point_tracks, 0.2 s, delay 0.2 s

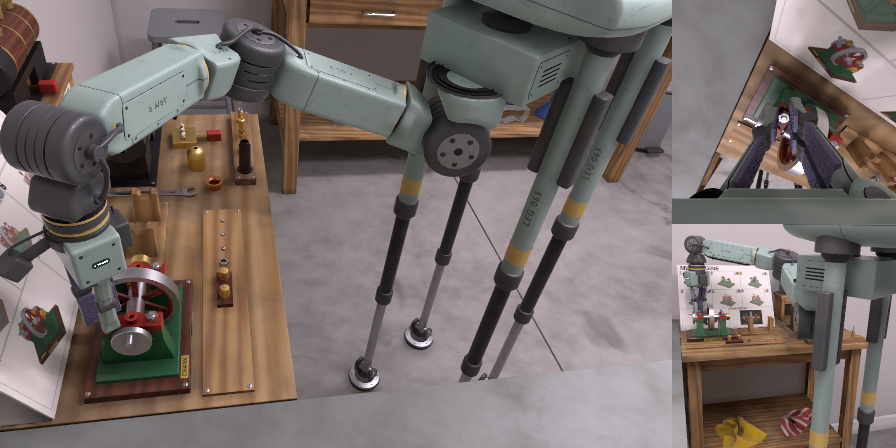R -283 109 679, -9 75 65, -65 -54 53, 13. Base. Camera 666, 9 -75 -65
0: (83.3, 240.3, 0.601)
1: (109.5, 320.7, 0.671)
2: (97.8, 303.8, 0.688)
base: (0.000, 0.000, 0.000)

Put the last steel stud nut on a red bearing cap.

0: (82.3, 236.9, 0.598)
1: (111.3, 321.8, 0.664)
2: (94.7, 297.6, 0.689)
